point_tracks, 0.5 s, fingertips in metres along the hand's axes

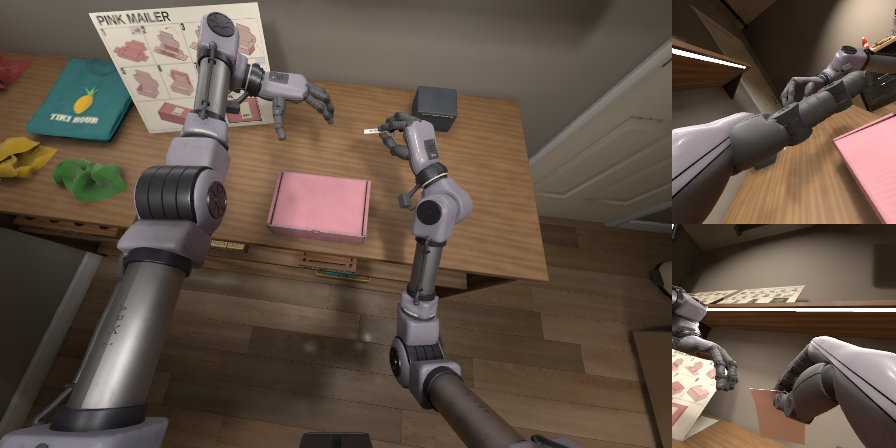R 110 -211 576, -56 -48 67, 5 -84 -55, 0, tips 15 40 123, 21 50 125, 5 53 124, -11 47 121, -28 49 109. L -62 -246 623, 41 43 81, -91 21 35, 56, tips 122 -26 45, 25 -97 126, 5 -98 125, -15 -97 122, -38 -96 106. Base. Head 0 69. Camera 1526, 0 -36 -93
0: (426.0, 144.3, 0.495)
1: (382.7, 134.6, 0.581)
2: (384.1, 125.4, 0.570)
3 thumb: (0.015, 0.040, 0.123)
4 index: (0.021, 0.050, 0.125)
5 middle: (0.005, 0.053, 0.124)
6 ring: (-0.011, 0.047, 0.121)
7 little: (-0.028, 0.049, 0.109)
10: (281.2, 79.6, 0.526)
11: (296.4, 128.1, 0.636)
12: (323.6, 117.2, 0.610)
13 thumb: (0.122, -0.026, 0.045)
14 index: (0.025, -0.097, 0.126)
15 middle: (0.005, -0.098, 0.125)
16 ring: (-0.015, -0.097, 0.122)
17 little: (-0.038, -0.096, 0.106)
base: (0.000, 0.000, 0.000)
head: (0.001, 1.198)

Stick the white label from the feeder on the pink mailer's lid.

0: (425.6, 144.6, 0.495)
1: (382.3, 134.8, 0.582)
2: (383.8, 125.6, 0.570)
3 thumb: (0.017, 0.046, 0.121)
4 index: (0.020, 0.044, 0.123)
5 middle: (0.005, 0.051, 0.123)
7 little: (-0.029, 0.049, 0.109)
10: (280.8, 79.6, 0.526)
11: (296.0, 128.1, 0.636)
12: (323.3, 117.2, 0.610)
14 index: (0.025, -0.098, 0.126)
16 ring: (-0.016, -0.098, 0.122)
base: (-0.082, 0.106, -0.034)
